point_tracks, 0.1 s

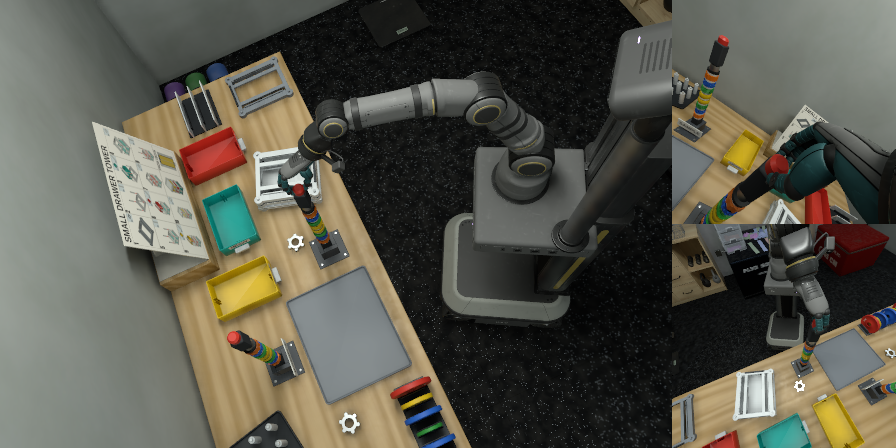R -87 -84 1241, 11 51 85, -97 24 -2, 17, tips 13 26 104, 18 56 105, 4 53 104. Base. Camera 2268, -16 -37 -92
0: (288.3, 155.6, 1.139)
1: (305.5, 185.5, 1.241)
2: (290.4, 189.2, 1.240)
3: (0.013, 0.026, 0.104)
4: (0.018, 0.056, 0.105)
5: (0.004, 0.053, 0.104)
base: (0.000, 0.000, 0.000)

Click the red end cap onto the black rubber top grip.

0: (288.5, 158.2, 1.149)
1: (303.1, 188.3, 1.250)
2: (294.4, 190.6, 1.250)
3: (0.018, 0.060, 0.086)
4: (0.016, 0.030, 0.094)
5: (0.004, 0.044, 0.100)
base: (0.000, 0.000, -0.001)
